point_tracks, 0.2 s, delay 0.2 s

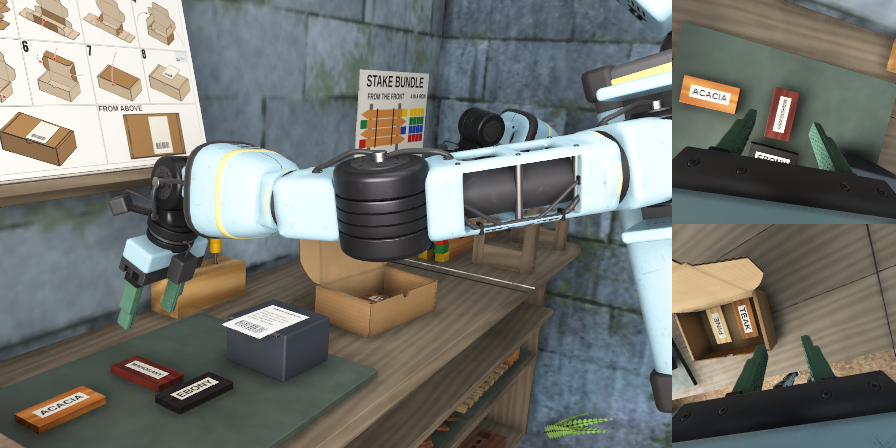R 226 -2 1384, -31 92 23, 63 2 77, 45. L -266 123 947, -35 85 40, 52 -18 84, 70. Base. Camera 466, 6 -97 -23
0: (464.6, 167.5, 1.356)
1: (436.0, 221.6, 1.359)
2: (451.8, 222.3, 1.409)
10: (168.7, 238.4, 0.900)
11: (170.4, 300.6, 0.985)
12: (122.6, 318.6, 0.910)
base: (0.000, 0.000, 0.000)

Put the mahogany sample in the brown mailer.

0: (464.5, 167.6, 1.357)
1: (435.9, 221.7, 1.359)
2: (451.7, 222.4, 1.409)
10: (168.5, 282.9, 0.919)
11: (170.5, 340.1, 1.004)
12: (123.3, 360.8, 0.929)
